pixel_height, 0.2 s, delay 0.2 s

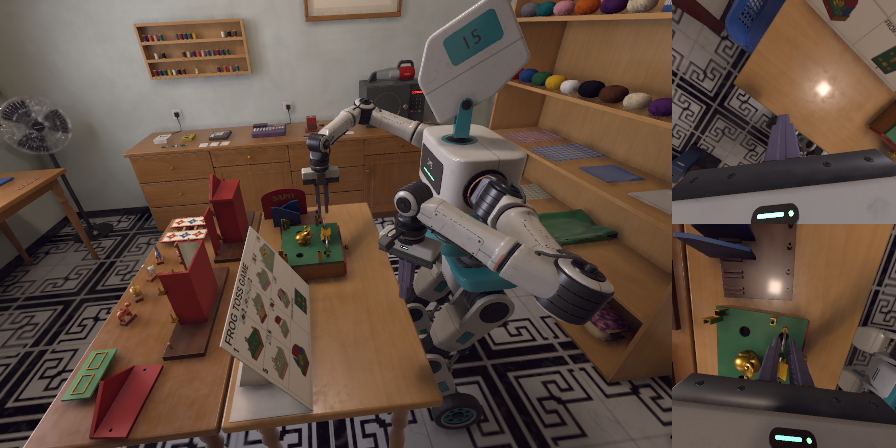R -77 595 1056, 0 100 0, 99 0 10, 15. L 143 565 574, 0 100 0, -79 0 61, 0. Base. Camera 759, -2 53 85, 100 5 0

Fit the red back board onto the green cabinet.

R322205181500500500500 L404291194
